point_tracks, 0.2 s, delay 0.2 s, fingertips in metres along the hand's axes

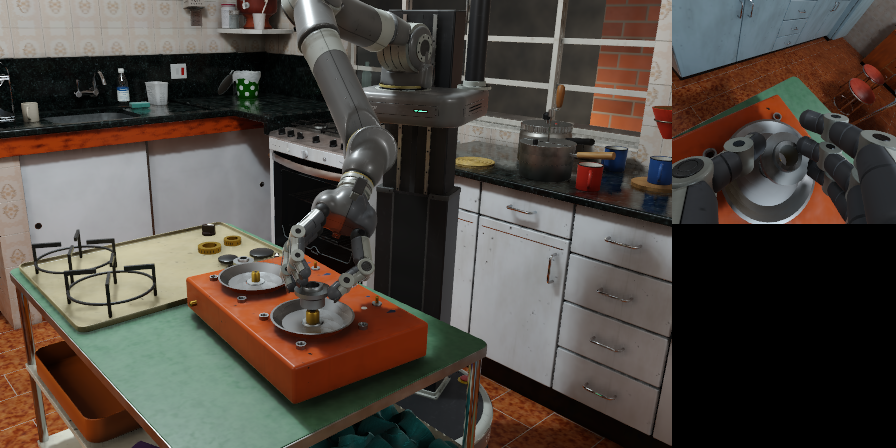R -28 90 1005, -32 80 -51, -93 -37 0, 32, tips 0 -32 176, 30 24 177, 0 24 177, -30 36 179. Base. Camera 545, 1 -95 -31
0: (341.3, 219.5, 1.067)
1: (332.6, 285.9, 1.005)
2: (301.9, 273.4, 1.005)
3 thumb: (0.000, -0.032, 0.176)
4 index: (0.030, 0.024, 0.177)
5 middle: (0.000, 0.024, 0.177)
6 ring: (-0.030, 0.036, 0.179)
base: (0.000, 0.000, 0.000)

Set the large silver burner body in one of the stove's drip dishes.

0: (340.8, 231.4, 1.073)
1: (327.8, 296.3, 1.012)
2: (305.8, 287.4, 1.012)
3 thumb: (0.000, -0.022, 0.173)
6 ring: (-0.030, 0.022, 0.176)
